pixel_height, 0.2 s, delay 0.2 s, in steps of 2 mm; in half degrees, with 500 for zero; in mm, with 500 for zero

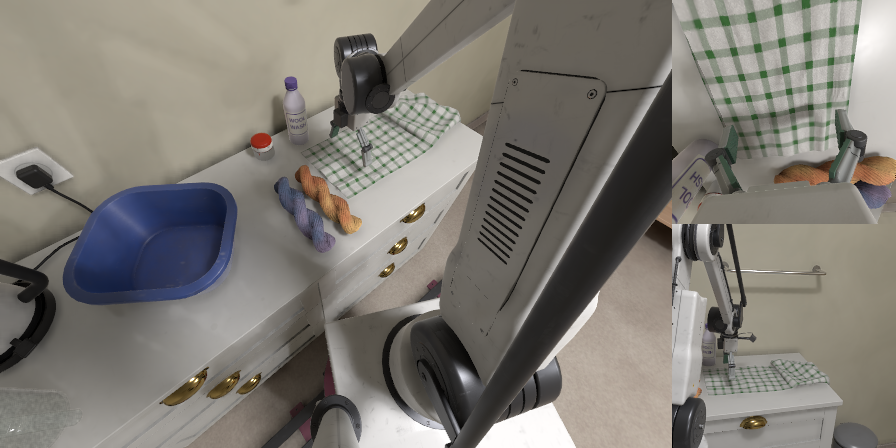R 40 521 562, 0 100 0, 63 0 -78, 126. Camera 1386, 0 86 52, 100 0 0

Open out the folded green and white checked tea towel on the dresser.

R347150432500500501500
